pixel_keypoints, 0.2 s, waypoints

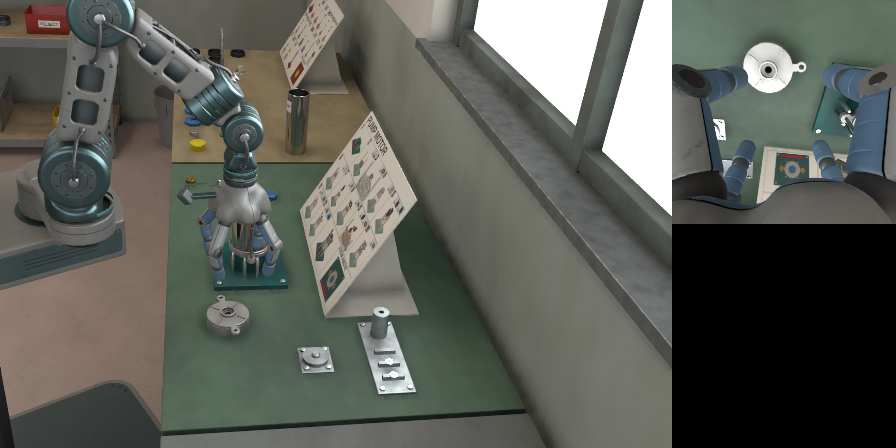R -182 60 1430, -8 86 51, 46 -42 78, 104, tips 0 -60 158, 62 0 158, 0 63 158, -63 0 158. Base. Camera 919, 8 -86 -50

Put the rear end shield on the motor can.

R395495494378601496409557492t500506500i495500500m500496500r504500500
